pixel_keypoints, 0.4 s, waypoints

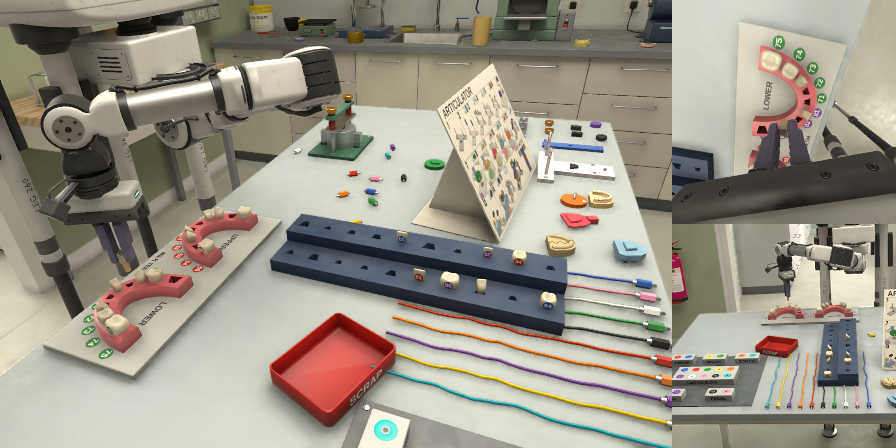R -351 49 740, 7 85 52, -100 8 0, 13. Base. Camera 531, -5 -85 -52

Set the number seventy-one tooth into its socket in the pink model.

R237468511269563508258562512 B499500500
